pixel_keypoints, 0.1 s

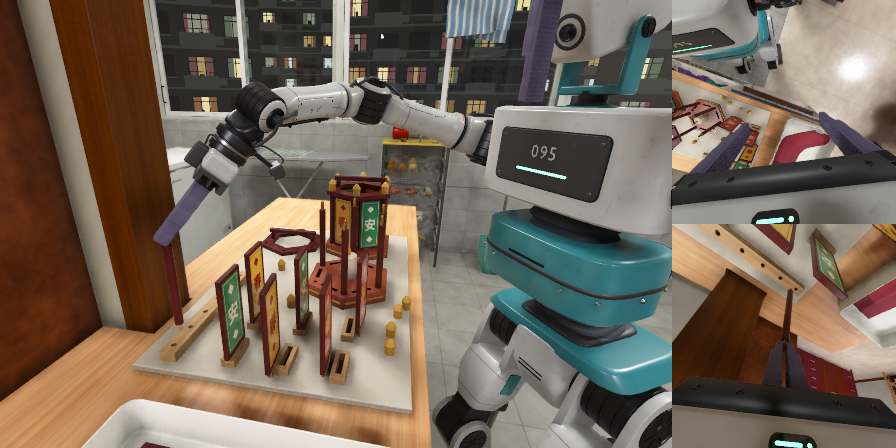R -279 18 555, -63 78 8, 30 33 -89, 6. L 230 -119 300, -1 94 34, 30 33 -90, 128. Base. Camera 442, 1 -94 -34

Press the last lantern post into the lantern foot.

R394413561353490564352495576 L800096501 B500500500
